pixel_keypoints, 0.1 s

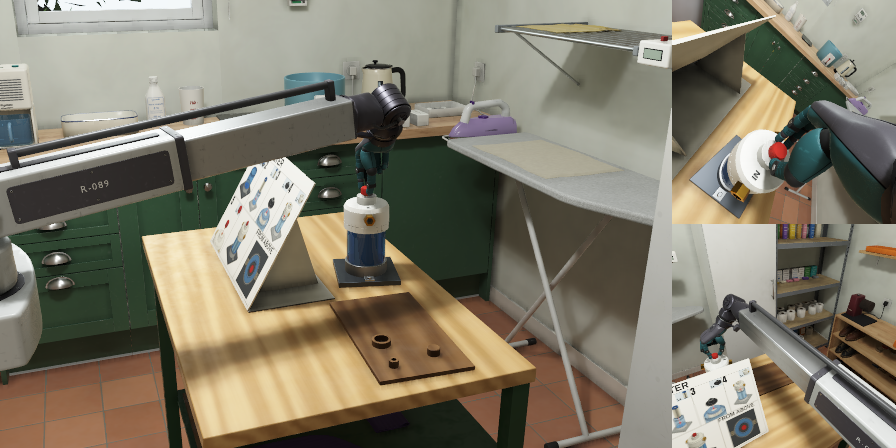R 69 -84 1612, 1 94 35, -23 -34 91, 23, tips 15 27 122, 24 65 123, 6 64 123, -9 32 78, -18 32 70. Base. Camera 690, 0 -94 -34

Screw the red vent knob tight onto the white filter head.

R531363501531446505528440496t500506499i500499500m500497499r500499498l501500499 B500500500
